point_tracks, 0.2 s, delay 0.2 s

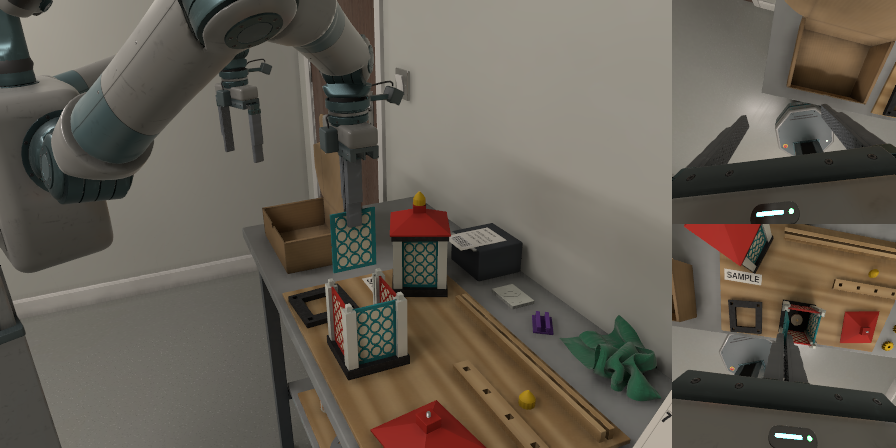R 28 -10 954, 5 91 40, 33 36 -87, 3. L -232 -182 1423, 5 91 40, 64 28 -72, 128. Base. Camera 633, -5 -91 -40
0: (348.8, 147.8, 0.906)
1: (349.4, 214.4, 0.964)
2: (354.3, 219.2, 0.944)
10: (236.6, 102.9, 1.375)
11: (258.4, 156.5, 1.370)
12: (227.6, 145.3, 1.476)
base: (0.000, 0.000, 0.000)

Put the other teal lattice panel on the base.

0: (348.4, 152.2, 0.909)
1: (349.4, 218.5, 0.966)
2: (353.6, 222.8, 0.949)
10: (236.5, 102.9, 1.375)
11: (258.3, 156.5, 1.370)
12: (227.6, 145.2, 1.476)
